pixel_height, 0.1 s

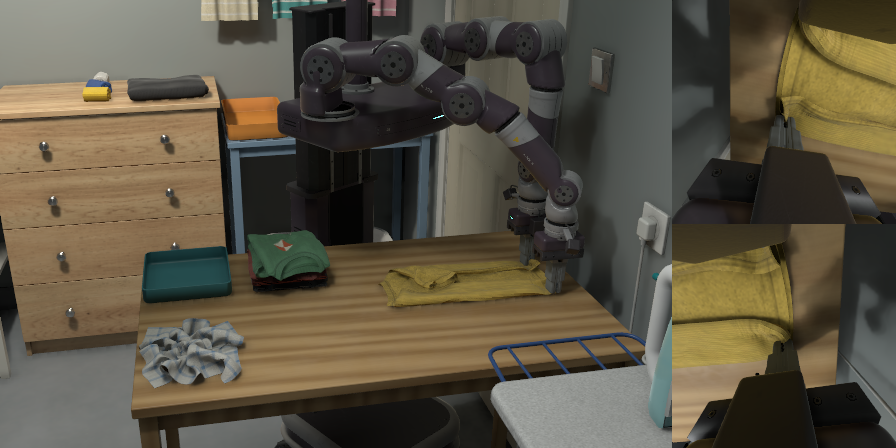R 466 774 1514, -1 100 0, 98 1 21, 3. L 440 774 1652, 0 100 0, -98 0 -21, 3. Base. Camera 792, 0 38 92, 100 1 0

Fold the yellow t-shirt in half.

R552281028501500501497 L526254028501500500502 B500500500
